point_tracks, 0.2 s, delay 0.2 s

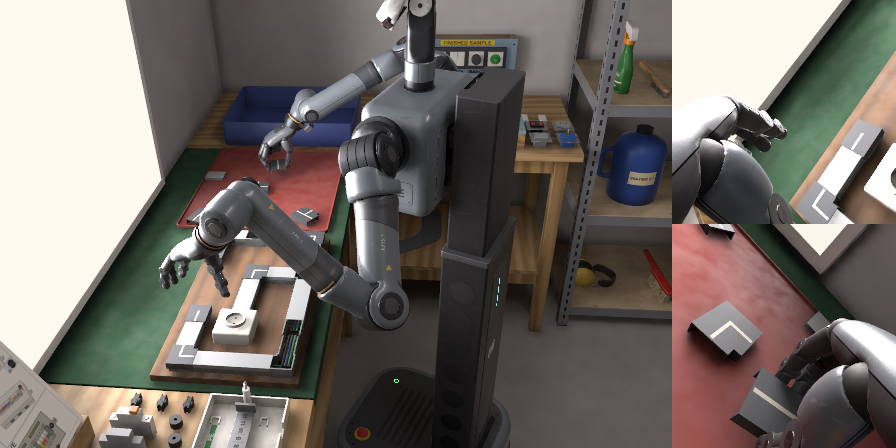R -185 -189 2141, 2 84 54, -99 9 -9, 41, tips 16 18 123, 26 75 124, 6 75 125, -13 40 61. L -270 118 1345, 4 84 54, 87 24 -43, 96, tips 17 13 122, 29 -106 123, 6 -107 125, -18 -107 121. Base. Camera 1839, -4 -84 -54
0: (274.2, 128.9, 2.076)
1: (286.5, 162.7, 2.144)
2: (267.4, 164.2, 2.138)
3: (0.016, 0.018, 0.123)
4: (0.026, 0.075, 0.124)
5: (0.006, 0.075, 0.125)
6: (-0.013, 0.040, 0.061)
10: (190.5, 231.7, 1.280)
11: (222.9, 290.1, 1.320)
12: (177.3, 274.2, 1.370)
13: (0.017, 0.013, 0.122)
14: (0.029, -0.106, 0.123)
15: (0.006, -0.107, 0.125)
16: (-0.018, -0.107, 0.121)
base: (0.000, 0.000, 0.000)

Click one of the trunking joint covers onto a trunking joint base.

0: (268.6, 130.1, 1.982)
1: (278.9, 164.6, 2.055)
2: (264.6, 167.9, 2.039)
3: (0.020, 0.051, 0.114)
4: (0.025, 0.058, 0.121)
5: (0.006, 0.058, 0.119)
6: (-0.013, 0.041, 0.057)
10: (190.5, 232.0, 1.280)
11: (222.8, 290.3, 1.319)
12: (177.2, 274.4, 1.369)
